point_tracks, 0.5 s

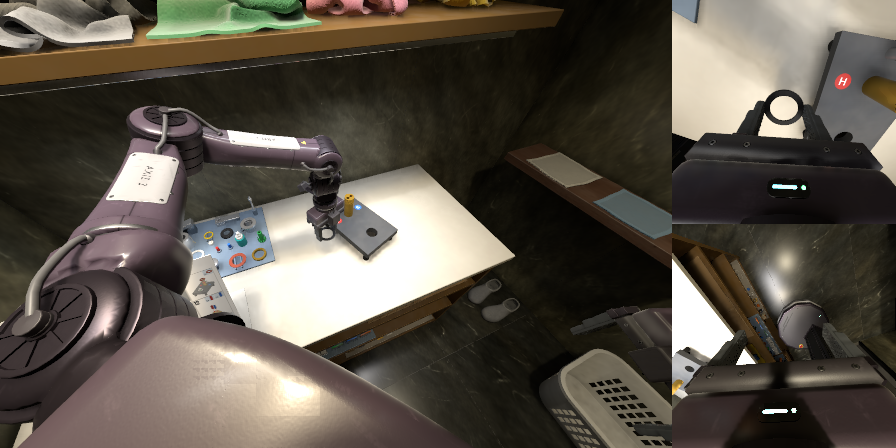R 408 221 330, 0 64 77, 3 77 -64, 110. L -30 25 734, 0 65 76, 70 -54 46, 55. Base. Camera 689, 0 -64 -77
0: (718.6, 358.4, 0.238)
1: (579.9, 326.2, 0.372)
2: (653.4, 433.3, 0.289)
10: (324.5, 204.6, 0.643)
11: (333.8, 224.4, 0.751)
12: (317.3, 237.1, 0.717)
base: (0.000, 0.000, 0.000)

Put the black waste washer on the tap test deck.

0: (719.1, 358.4, 0.238)
1: (580.2, 326.2, 0.372)
2: (653.9, 433.4, 0.288)
10: (366.3, 196.9, 0.659)
11: (369.1, 218.2, 0.765)
12: (355.8, 228.4, 0.736)
